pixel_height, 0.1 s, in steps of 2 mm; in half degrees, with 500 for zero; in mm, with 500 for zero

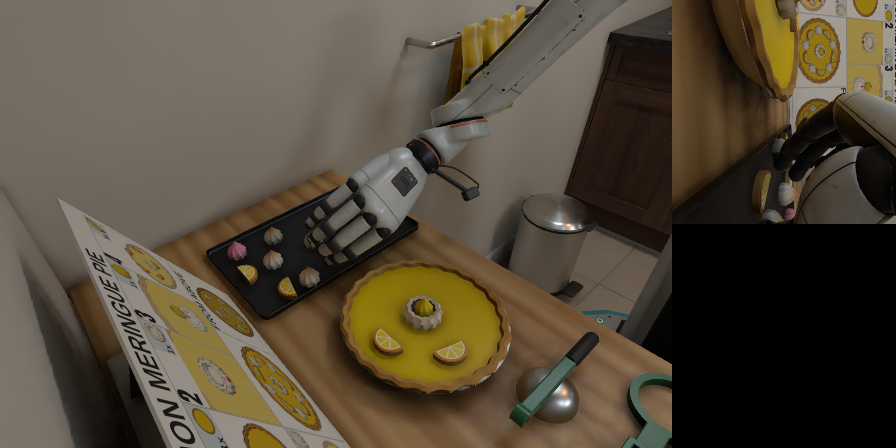R -26 479 585, -73 67 16, -32 -13 -94, 56, tips 21 27 177, 30 105 179, 6 105 178, -18 106 173, -40 109 155. Camera 1370, -3 60 80, 100 6 0

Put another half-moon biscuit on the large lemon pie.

R336244442500500500489t500506500i500493500m500493500r500494500l500495500
